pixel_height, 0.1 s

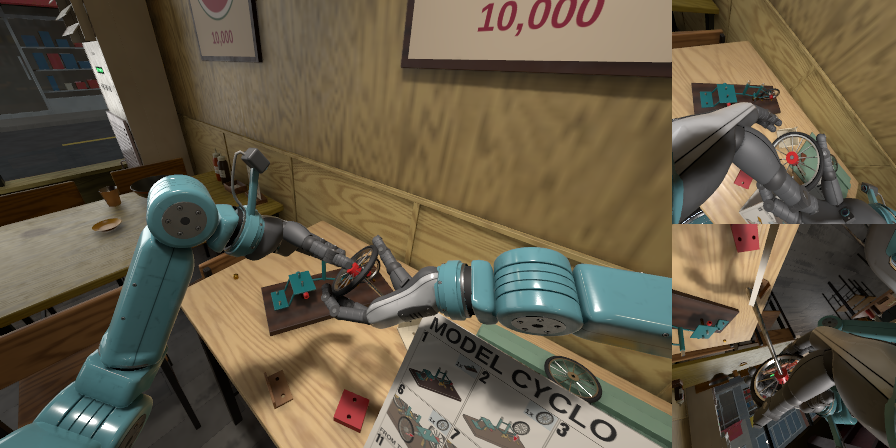R 29 280 324, -53 3 85, -68 59 -44, 92, tips 15 -8 124, 21 103 125, 4 95 127. L 9 265 331, 92 35 -19, 5 -56 -83, 96, tips 15 18 120, 21 -111 121, 4 -112 123. Base. Head 5 31. Camera 602, 0 52 85, 100 0 0

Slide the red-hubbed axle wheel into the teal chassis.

R354269322500500500485t501518504i497486503m502498500 L342259337507493503500t500500500i500500500m500500500 B500500500
